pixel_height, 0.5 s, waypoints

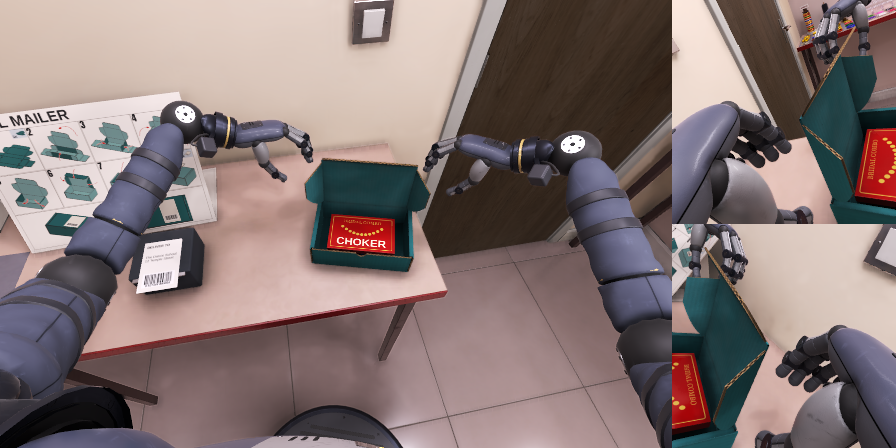R 216 491 466, -49 87 4, -64 -39 66, 51, tips 15 13 124, 21 80 126, 4 80 126, -13 81 121, -27 83 109. L -88 489 498, 49 87 -9, -79 39 -47, 52, tips 15 -13 124, 21 -80 125, 4 -80 125, -12 -81 122, -27 -83 109. Base. Head 9 54. Camera 661, 0 81 58, 100 0 0

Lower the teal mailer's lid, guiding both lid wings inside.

R439176172501500500501t500500500i500500500m500500500r500500500l500500500 L296165172501500500501t500500500i500500500m500500500r500500500l500500500 B500500500
